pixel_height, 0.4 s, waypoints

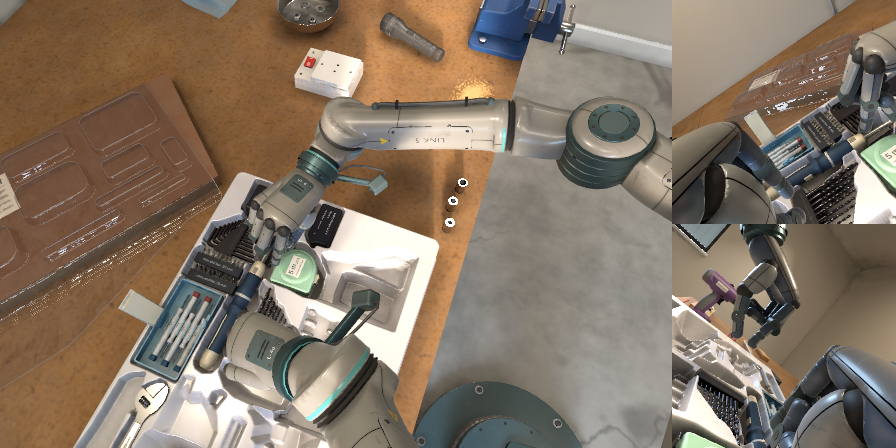R -102 616 246, -35 81 -47, -47 -59 -66, 0, tips 22 45 80, 18 50 119, 6 37 87, -8 32 78, -19 32 71. L -95 585 121, -3 99 15, 93 8 -36, 0, tips 15 -35 122, 16 -60 122, 6 -36 87, -9 -32 78, -18 -32 70. Camera 738, -2 90 44, 100 2 0

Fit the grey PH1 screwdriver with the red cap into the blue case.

R275258122500500500539t494458541i498546501m500500500r500500500l501500500 L270338152501500499500t500500500i500500500m500500500r500500499l500500501
